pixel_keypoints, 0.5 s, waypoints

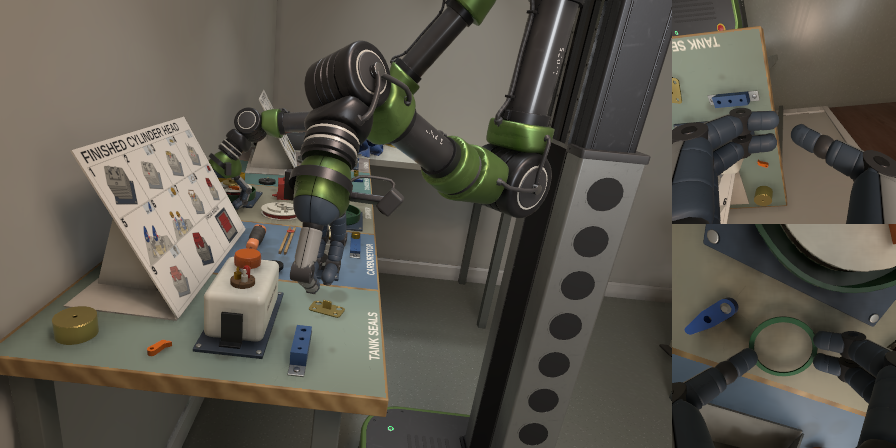R -305 -45 1256, -9 94 34, 89 -8 45, 49, tips 0 -32 132, 12 34 134, -12 34 134. L -24 72 531, -9 93 35, -24 32 -92, 11, tips 0 15 130, 12 -13 130, -12 -13 130. Base. Camera 426, 9 -94 -34

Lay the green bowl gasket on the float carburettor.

R393343452382412455402411453t500503499i500497499m500497499 L488443500475600504482585496t500500500i500500500m500500500 B500500500
